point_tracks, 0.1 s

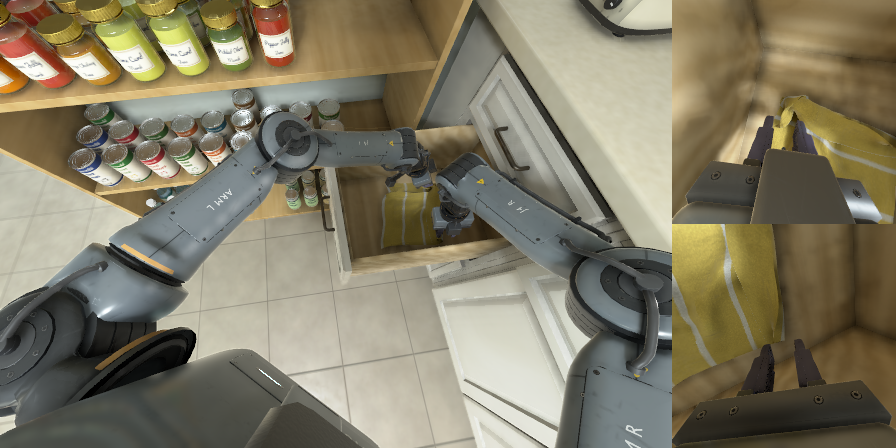R 341 25 698, 26 45 86, 96 -7 -25, 30. L 308 -154 763, 55 10 83, 16 96 -22, 30. Base. Head 31 69. Camera 1184, 0 -36 -93
0: (451.8, 212.3, 0.595)
1: (435.8, 231.5, 0.704)
2: (453.4, 230.5, 0.692)
10: (416.7, 167.1, 0.663)
11: (427.2, 184.7, 0.757)
12: (423.6, 171.2, 0.768)
base: (0.000, 0.000, 0.000)
head: (0.548, 1.201)

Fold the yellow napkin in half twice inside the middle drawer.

0: (455.2, 209.0, 0.577)
1: (438.7, 229.1, 0.686)
2: (456.9, 228.0, 0.673)
10: (418.4, 162.9, 0.644)
11: (429.0, 181.8, 0.738)
12: (425.2, 168.1, 0.750)
